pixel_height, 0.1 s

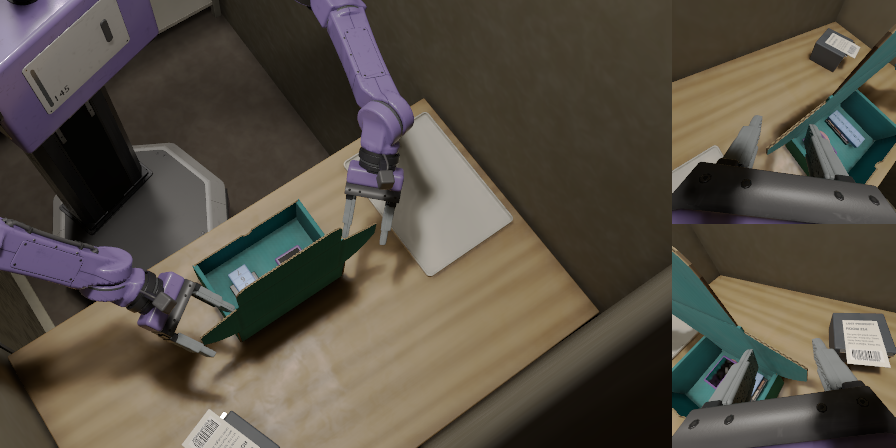R -153 1331 303, 78 56 -29, -34 0 -94, 71. L 100 1334 479, -13 67 -73, -99 0 17, 56. Base. Camera 1527, 3 94 35, 100 -4 0

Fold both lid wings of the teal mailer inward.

R216330179500499500500 L363235176500499500499 B500500500
